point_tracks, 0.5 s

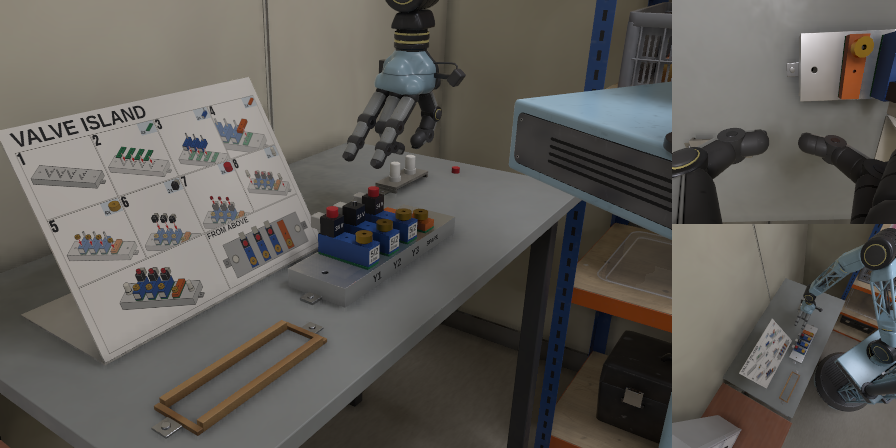R 129 -136 1179, 1 92 39, -67 29 -68, 30, tips 0 -28 158, 30 124 157, 0 26 160, -30 125 157. Base. Camera 460, -1 -92 -39
0: (409.1, 80.7, 1.132)
1: (414.9, 144.8, 1.196)
2: (398.2, 150.8, 1.161)
3: (0.000, -0.028, 0.158)
4: (0.030, 0.124, 0.157)
5: (0.000, 0.026, 0.160)
6: (-0.030, 0.125, 0.157)
base: (0.000, 0.000, 0.000)

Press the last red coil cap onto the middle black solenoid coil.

0: (437.0, 74.1, 1.238)
1: (439.6, 132.9, 1.304)
2: (427.6, 138.6, 1.267)
4: (0.030, 0.124, 0.158)
